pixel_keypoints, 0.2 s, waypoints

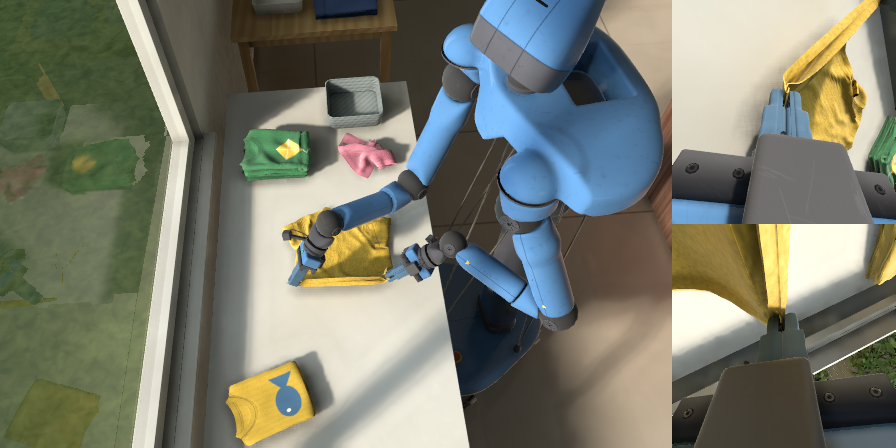R -124 167 1779, -47 76 45, 13 57 -81, 4. L 164 152 1773, -71 43 56, -58 -80 -13, 5. Base. Camera 1676, -5 -56 -83

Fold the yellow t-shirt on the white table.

R476548500457586503458596499 L586560501551577501557590502 B500500500
